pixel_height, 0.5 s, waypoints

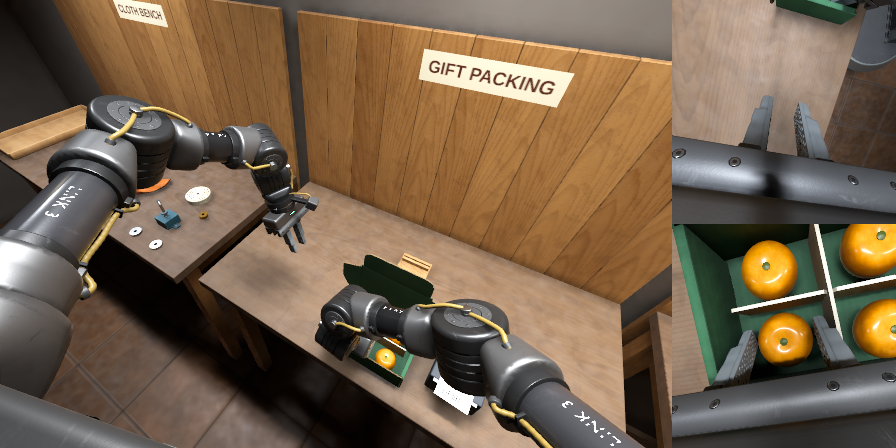R 54 794 360, 24 89 39, 85 0 -53, 61. L -101 601 527, 22 97 -14, -53 0 -85, 25. Base. Head 15 45. Camera 820, 0 71 71, 100 0 0

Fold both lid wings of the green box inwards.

R358329074499497501500 L317249202490500483500 B500500500 E500501
